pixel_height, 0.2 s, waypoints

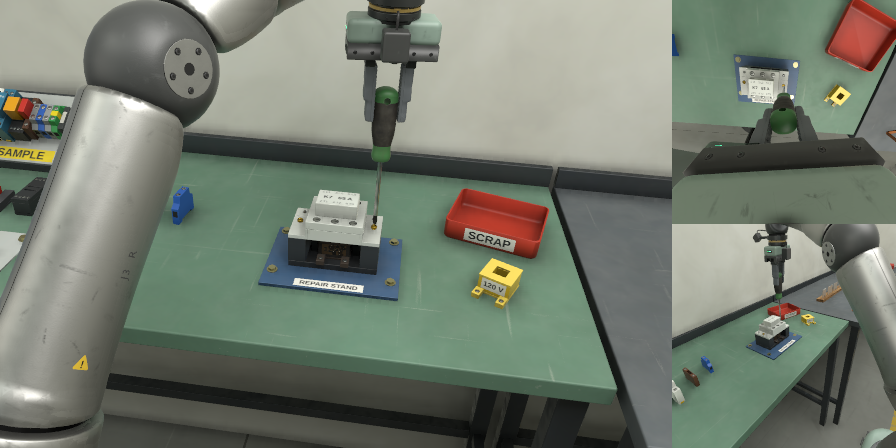R 76 290 735, 0 100 0, 100 0 4, 31. Camera 535, 2 54 84, 100 -4 0

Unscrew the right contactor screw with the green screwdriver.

R384113241500534500491
